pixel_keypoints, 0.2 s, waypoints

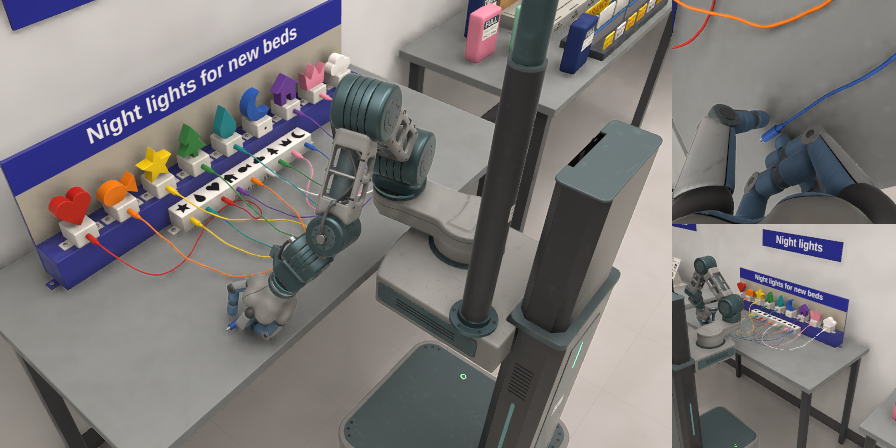R -182 203 1338, -51 55 66, 64 76 -14, 17, tips 0 -39 157, -16 0 127, 0 -3 144, 22 0 96. Base. Camera 1056, 0 -74 -67

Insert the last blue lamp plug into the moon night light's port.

R436606502407642501413656503t500499500i499500500m500490492r501500502 B500500500
